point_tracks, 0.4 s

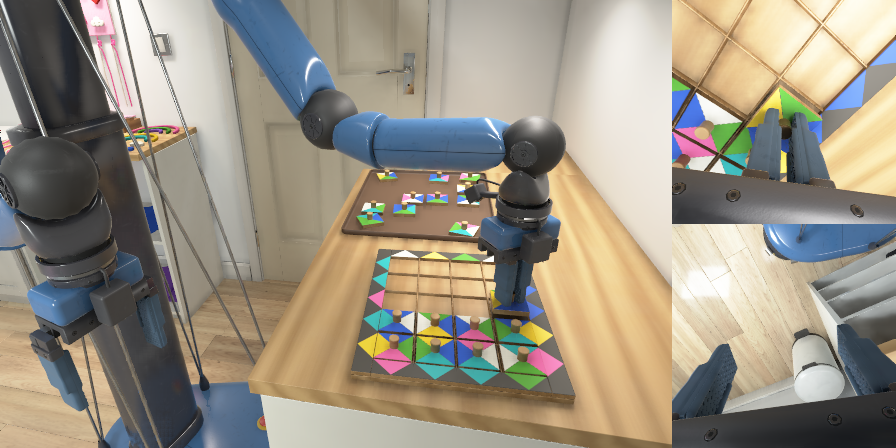R -248 158 493, 5 90 44, 48 -41 77, 94. L 258 103 643, 5 90 44, 96 -17 23, 12. Base. Camera 430, -5 -90 -44
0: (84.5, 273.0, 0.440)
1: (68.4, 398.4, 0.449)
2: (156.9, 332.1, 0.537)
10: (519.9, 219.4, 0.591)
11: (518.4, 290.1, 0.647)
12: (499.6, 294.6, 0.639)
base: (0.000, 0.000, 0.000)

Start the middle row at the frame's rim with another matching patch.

0: (84.5, 273.0, 0.440)
1: (68.5, 398.4, 0.449)
2: (156.9, 332.2, 0.537)
10: (520.1, 224.4, 0.594)
11: (517.0, 294.6, 0.650)
12: (501.5, 298.5, 0.644)
